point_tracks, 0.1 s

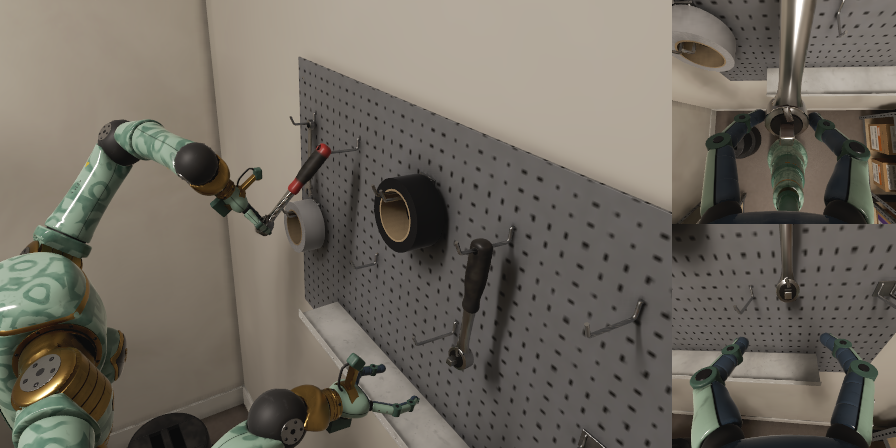R 77 207 699, 82 -6 58, 55 39 -74, 56, tips 0 -34 97, 0 33 97. L -132 -1 974, 53 55 65, 43 48 -76, 32, tips 0 24 96, 0 -19 97. Camera 1896, 0 -88 -47
0: (316.7, 407.1, 0.630)
1: (376.5, 366.4, 0.727)
2: (413.7, 402.2, 0.671)
3: (0.000, -0.034, 0.097)
4: (0.000, 0.033, 0.097)
10: (217.1, 182.4, 0.896)
11: (266.4, 229.9, 0.954)
12: (256.9, 215.8, 0.994)
13: (0.000, 0.024, 0.096)
14: (0.000, -0.019, 0.097)

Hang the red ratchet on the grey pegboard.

0: (316.7, 407.1, 0.630)
1: (376.4, 366.3, 0.728)
2: (413.9, 402.3, 0.671)
10: (217.2, 182.3, 0.896)
11: (264.9, 227.6, 0.960)
12: (258.4, 217.8, 0.988)
13: (0.000, 0.022, 0.096)
14: (0.000, -0.017, 0.097)
